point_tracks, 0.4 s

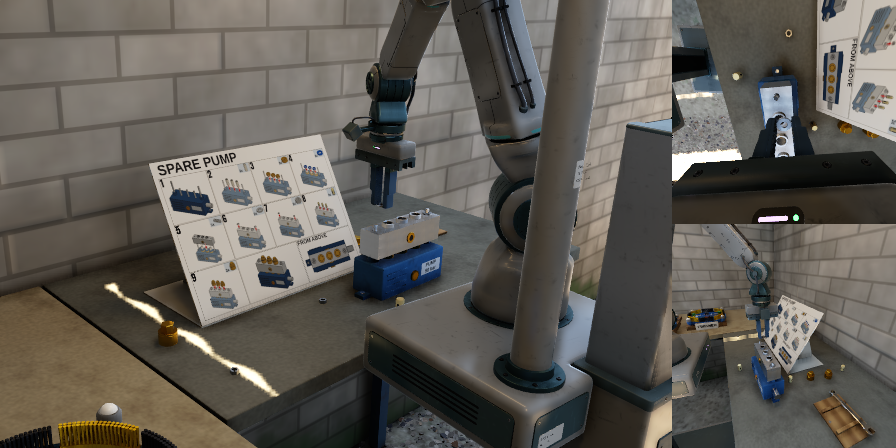R 89 -47 1358, -4 94 34, -71 -27 65, 19. Base. Camera 587, 4 -94 -33
0: (385.0, 137.7, 1.316)
1: (388.8, 201.3, 1.345)
2: (373.5, 196.3, 1.370)
base: (0.000, 0.000, 0.000)

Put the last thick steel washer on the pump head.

0: (379.6, 143.2, 1.299)
1: (382.4, 207.2, 1.329)
2: (369.4, 202.9, 1.350)
